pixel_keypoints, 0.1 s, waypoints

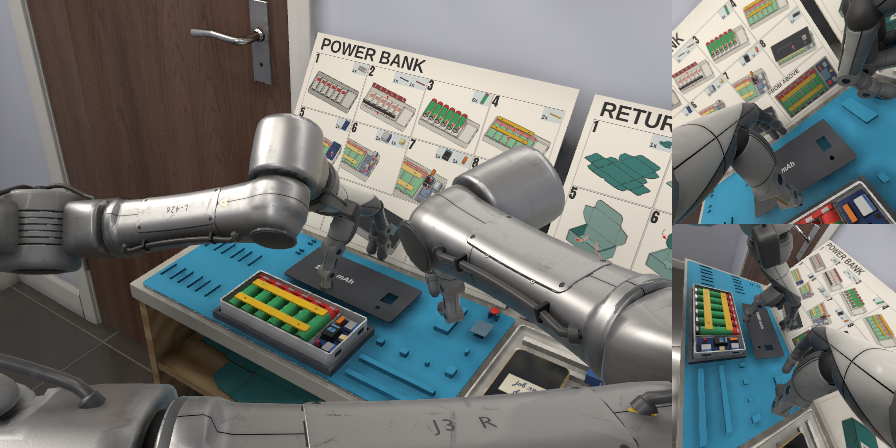R 122 92 832, 0 84 54, -16 -53 83, 9, tips 17 33 122, 18 69 123, 7 47 80, -11 43 71. L 25 56 957, 0 85 53, -61 42 -67, 89, tips 10 1 134, 25 -103 136, 7 -104 135, -11 -43 72. Base. Camera 604, 0 -85 -53

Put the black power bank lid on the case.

R611487501607628499599603503t500499501i500500501m500500500r500500499 L519458508494600510540546506t500499500m500500500r500500500 B500500500
